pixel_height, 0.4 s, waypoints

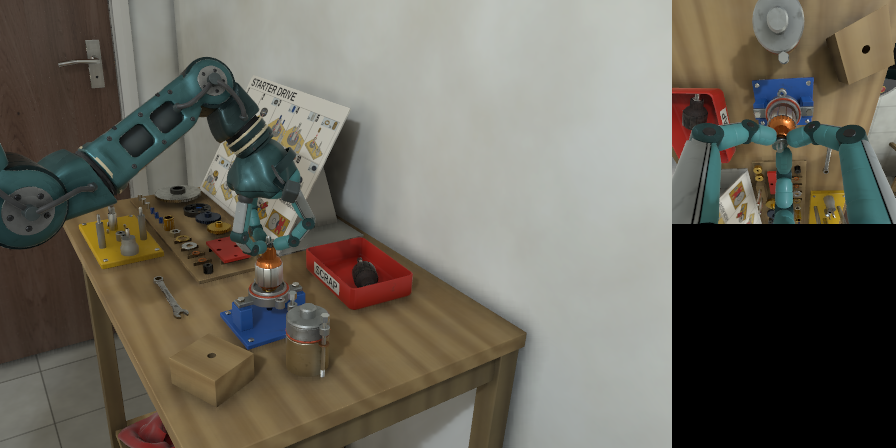R -92 371 779, 1 100 2, -100 1 2, 15, tips 0 -18 136, 11 6 136, -14 8 136. Base. Camera 494, 1 39 92, 100 -2 0

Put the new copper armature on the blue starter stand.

R266253116498501502486t500509494i490498494m511492491 B500500499
